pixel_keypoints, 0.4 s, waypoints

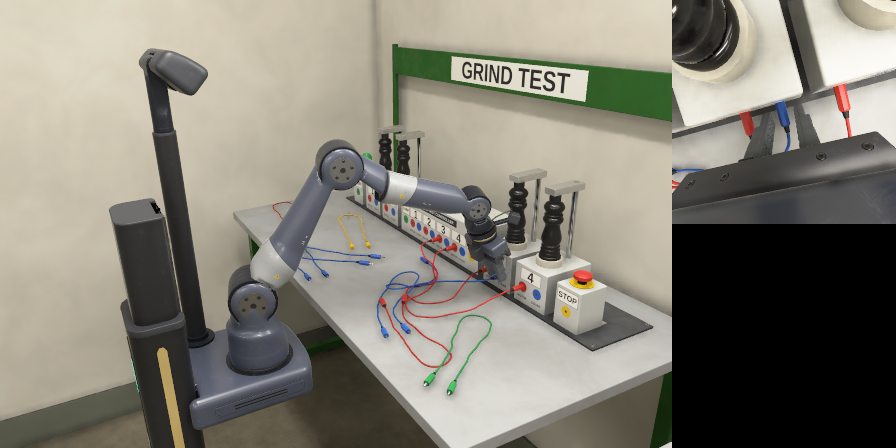R 409 126 1450, 39 78 49, 43 32 -84, 28. Base. Camera 1581, -5 -93 -37

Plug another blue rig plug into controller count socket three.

R636500497641549499655558501 B500500500
